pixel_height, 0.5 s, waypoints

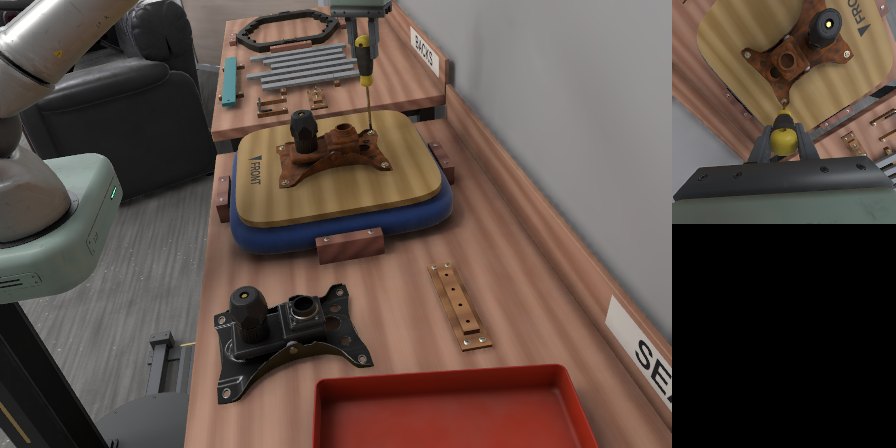R 18 359 1092, 0 100 0, -91 0 42, 31. Base. Camera 624, -7 58 81, 99 11 0

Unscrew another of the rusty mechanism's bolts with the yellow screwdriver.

R364051265500636500491 B500500500
